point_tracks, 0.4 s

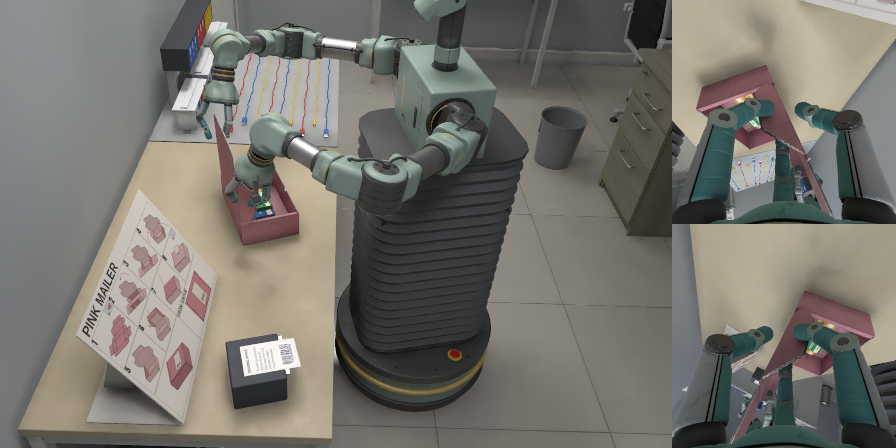R -325 -244 1724, -14 96 25, 98 11 15, 31, tips 0 -23 147, 22 9 147, -20 14 147. L -223 -69 1517, -35 53 77, -78 28 -56, 32, tips 0 23 147, 22 -9 146, -20 -14 147. Base. Camera 1105, 3 -77 -64
0: (221.2, 90.5, 1.693)
1: (207.5, 133.2, 1.720)
2: (226.4, 135.6, 1.728)
3: (0.000, -0.023, 0.147)
4: (0.022, 0.009, 0.147)
5: (-0.020, 0.014, 0.147)
10: (255.6, 164.6, 1.425)
11: (233.7, 197.3, 1.503)
12: (252.0, 191.8, 1.531)
13: (0.000, 0.023, 0.147)
14: (0.022, -0.009, 0.146)
15: (-0.020, -0.014, 0.147)
base: (0.000, 0.000, 0.000)

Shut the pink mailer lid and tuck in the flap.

0: (241.9, 97.5, 1.664)
1: (221.5, 132.5, 1.724)
2: (233.9, 141.4, 1.706)
3: (0.000, -0.023, 0.146)
4: (0.019, 0.014, 0.147)
5: (-0.019, 0.010, 0.146)
10: (268.8, 147.8, 1.479)
11: (247.8, 191.8, 1.518)
12: (253.3, 183.0, 1.561)
13: (0.000, 0.024, 0.147)
14: (0.018, -0.015, 0.147)
15: (-0.020, -0.009, 0.147)
